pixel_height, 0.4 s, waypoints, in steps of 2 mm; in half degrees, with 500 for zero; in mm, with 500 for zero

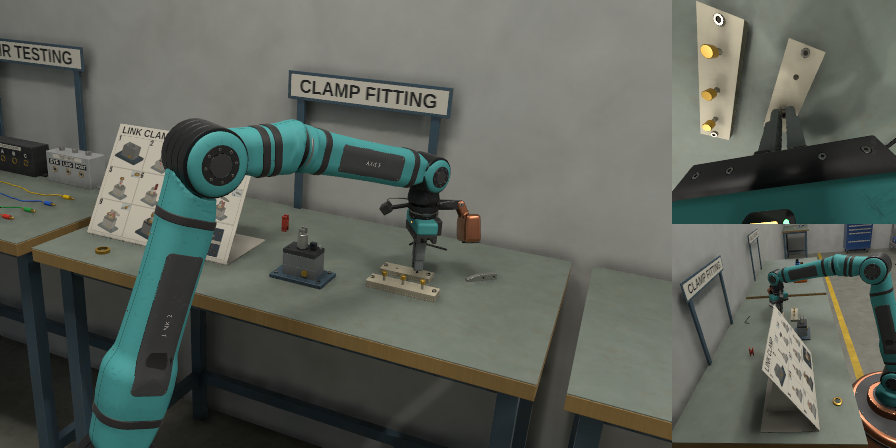R 224 589 1405, 0 100 0, -12 0 99, 8. Camera 1482, 2 34 94, 100 -5 0

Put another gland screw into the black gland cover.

R417258453500500500492
